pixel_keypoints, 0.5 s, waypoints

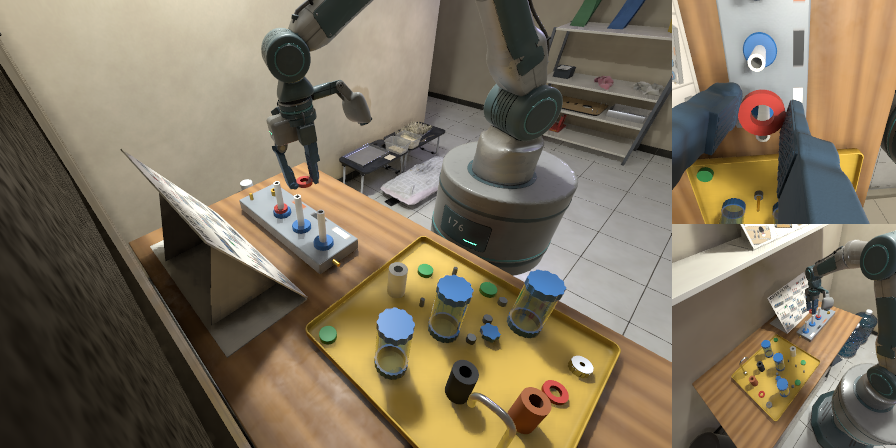R -54 -103 722, 13 74 65, 90 -36 23, 34. Base. Camera 569, -4 -77 -64

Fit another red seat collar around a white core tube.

R455371558462444558470440547 B500501500
